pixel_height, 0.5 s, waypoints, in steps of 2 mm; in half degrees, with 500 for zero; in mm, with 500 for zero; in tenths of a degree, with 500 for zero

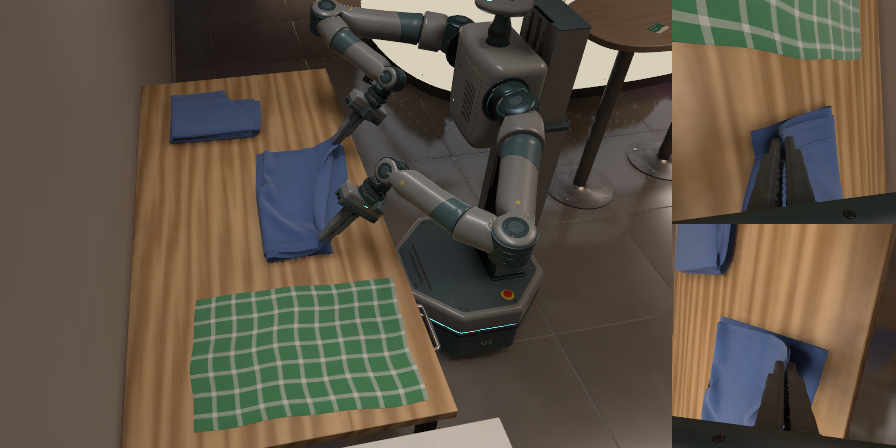R 8 1118 1583, -63 76 -13, 75 65 15, 3. L -25 1128 1152, -66 74 -13, -73 -67 -15, 5. Base. Camera 1972, 0 68 73, 100 0 0

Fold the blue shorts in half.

R340143418500500503498 L326238418499500504499 B500500500
